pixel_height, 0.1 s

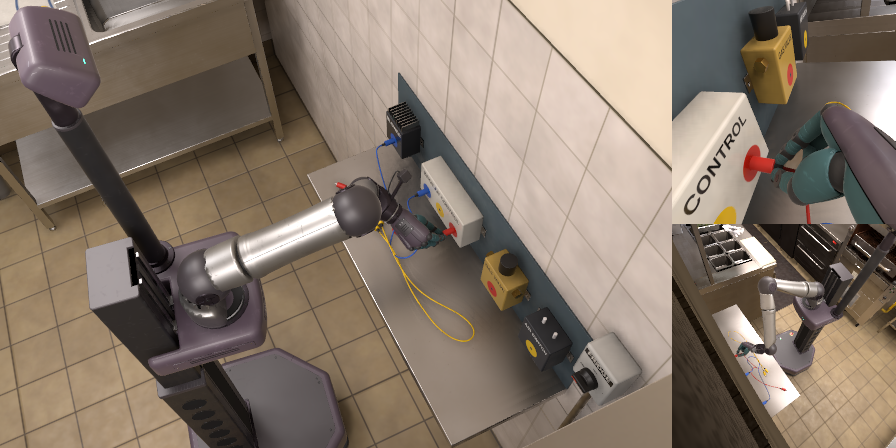R 147 1421 881, 67 70 26, 37 0 -93, 0, tips 13 39 124, 16 57 126, 6 44 64, -10 41 57, -22 41 52. Base. Camera 1541, -7 84 54, 100 9 0

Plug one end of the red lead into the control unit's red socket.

R439233120501499499501t502492501i499504499m500500507r500499504l500499503 B500500500
